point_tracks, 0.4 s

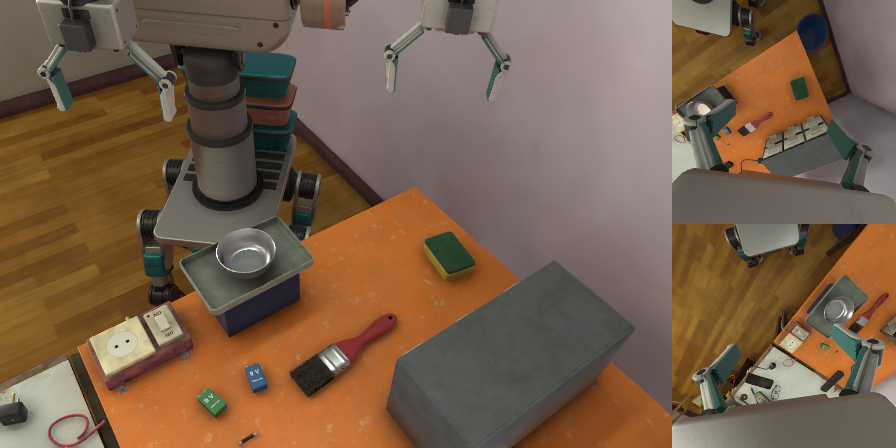R -321 -165 832, -4 69 73, 99 11 -5, 144. L 165 -207 893, -4 69 72, 99 10 -5, 144. Camera 874, 4 -69 -72
0: (95.2, 35.3, 0.745)
1: (63.5, 105.6, 0.836)
2: (171.8, 116.3, 0.828)
10: (453.7, 19.9, 0.806)
11: (491.6, 96.8, 0.889)
12: (387.6, 87.1, 0.897)

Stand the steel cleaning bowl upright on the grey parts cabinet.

10: (443.2, 27.1, 0.809)
11: (481.1, 103.6, 0.891)
12: (379.3, 94.0, 0.899)
